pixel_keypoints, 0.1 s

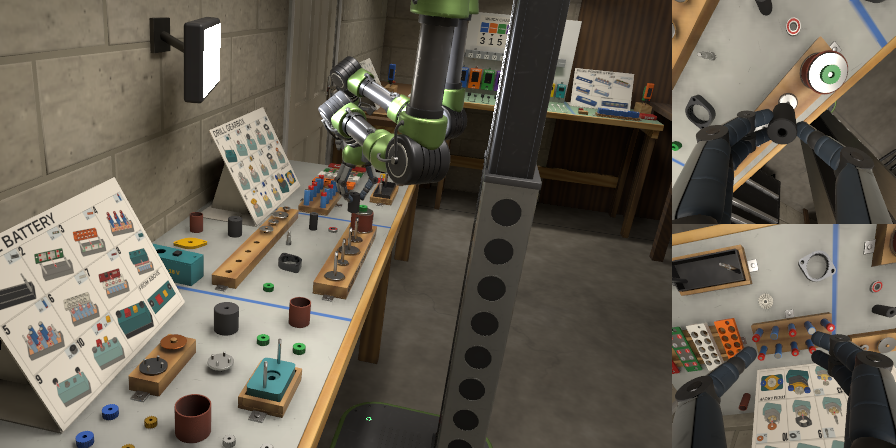R 32 -258 1883, -9 93 36, -29 32 -90, 60, tips 0 -39 145, 12 38 147, -12 38 147. L 51 -76 1567, -8 93 37, 91 -7 40, 23, tips 0 20 145, 12 -20 146, -12 -19 147. Base. Camera 648, 8 -93 -36

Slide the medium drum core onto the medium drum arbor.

R512321500512374502504382498t500501500i500500500m500500500 L527396499527461497518462501t500488496i500510497m500511497 B500500500
